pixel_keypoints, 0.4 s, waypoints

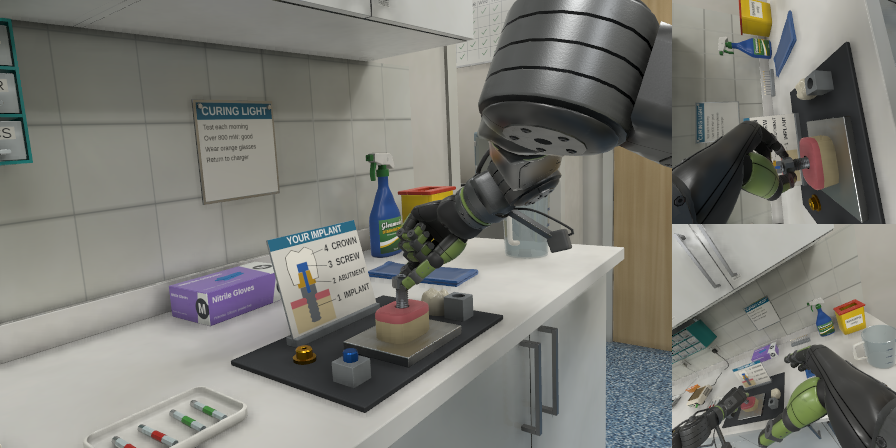R 454 -223 846, -72 57 -40, -53 -7 85, 96, tips 15 -12 123, 21 106 124, 4 106 125, -13 107 122, -28 104 102. L 99 78 741, -66 74 9, 4 16 -99, 10, tips 15 -30 124, 15 -65 125, 7 -45 63, -10 -43 56, -22 -42 51. Camera 292, -7 -99 -14

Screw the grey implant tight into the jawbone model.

R814245500 L627503504570600511568594498t501487496i502513496m500500500r500500500l500500500
